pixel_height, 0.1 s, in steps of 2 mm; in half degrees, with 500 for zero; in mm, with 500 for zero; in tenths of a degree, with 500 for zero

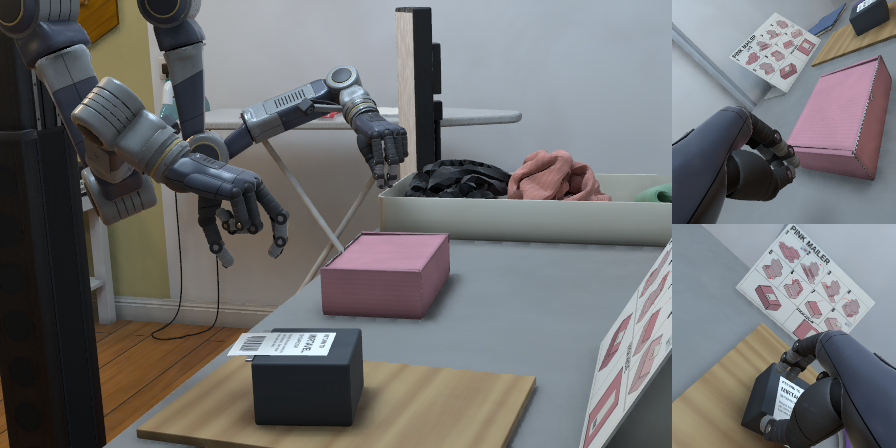R -117 288 1158, 24 97 -3, 96 -24 -17, 48, tips 15 15 124, 24 78 126, 6 78 125, -10 41 65, -22 39 59. L 70 312 1729, 14 94 -31, -39 34 86, 0, tips 15 -45 123, 24 -53 126, 5 -53 125, -10 -41 60, -22 -40 55. Base. Camera 1225, -1 22 98, 100 4 0

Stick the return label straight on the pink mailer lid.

R243260468498498493499t500501500i500500500m500500500r500499501l501500501 L382180457t500499500i500501499m500501499r500500500l500500500 B500500500
